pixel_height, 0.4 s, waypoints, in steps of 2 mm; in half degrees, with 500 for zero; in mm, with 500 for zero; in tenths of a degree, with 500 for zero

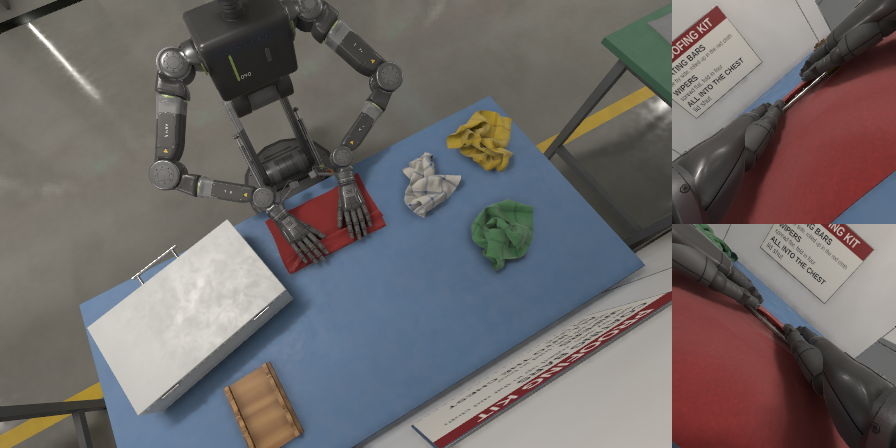R -164 1207 422, 30 90 -31, 61 -43 -66, 29, tips 55 104 74, 27 143 97, 4 153 102, -17 142 101, -40 123 85. L -28 1211 505, 9 90 -42, -21 43 88, 30, tips 56 -104 74, 27 -143 97, 4 -154 102, -17 -145 97, -40 -123 85. Base. Camera 2019, -6 92 38, 100 6 0

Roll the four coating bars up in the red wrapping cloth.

R306241405501500500499i500500500m500500500r499503494 L347217404501500501501t500500500i500500500r500500500l500500500 B500500500
